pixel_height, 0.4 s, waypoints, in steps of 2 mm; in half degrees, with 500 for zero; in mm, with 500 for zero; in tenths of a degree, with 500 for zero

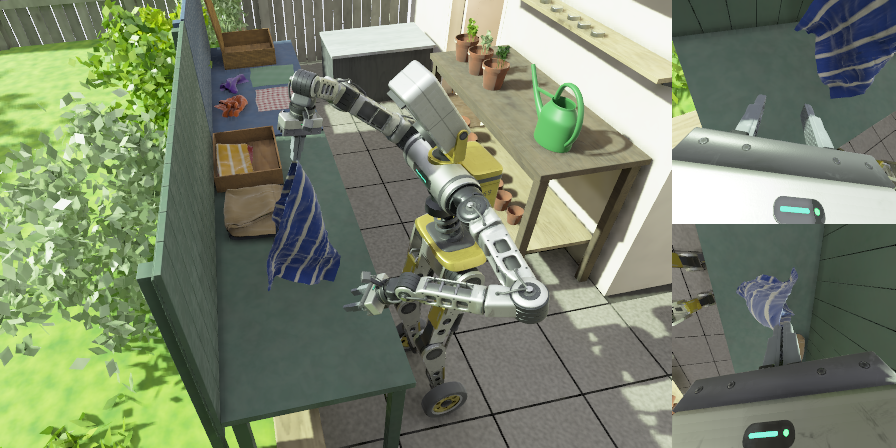R -134 747 1134, -20 98 -10, -87 -22 -43, 1. L 16 1080 886, -70 64 33, 39 -6 92, 50. Base. Camera 2112, -2 66 75, 100 3 0

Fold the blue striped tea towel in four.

R295155683506473503499 L351300512501502503500 B500500500
